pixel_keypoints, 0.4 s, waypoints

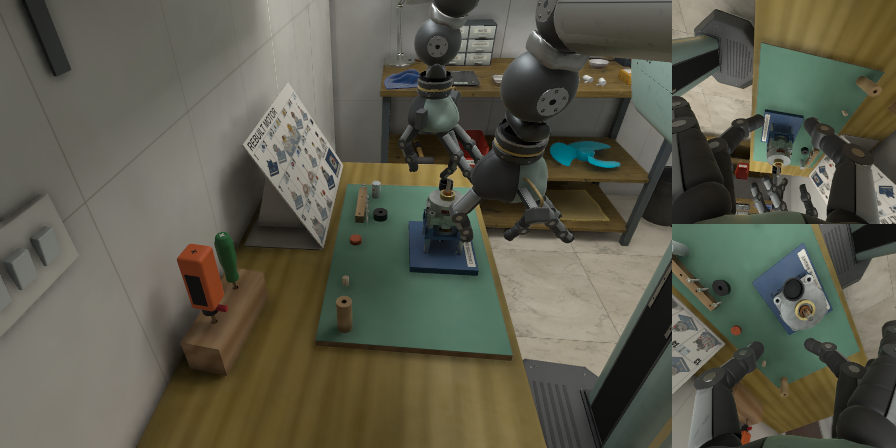R 184 -111 830, 6 82 56, 81 29 -51, 47, tips 0 -33 145, 23 102 129, 0 32 147, -23 101 131. L 229 12 624, 4 70 71, -100 3 2, 46, tips 0 33 145, 23 -102 130, 0 -31 146, -23 -102 130. Base. Camera 1459, -4 -82 -58

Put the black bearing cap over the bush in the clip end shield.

R554362607544430609562450590t500499500i500500501m500501500r500502498 L672415502628512501675510501t500501500i500498499m500500500r500498499 B500500500
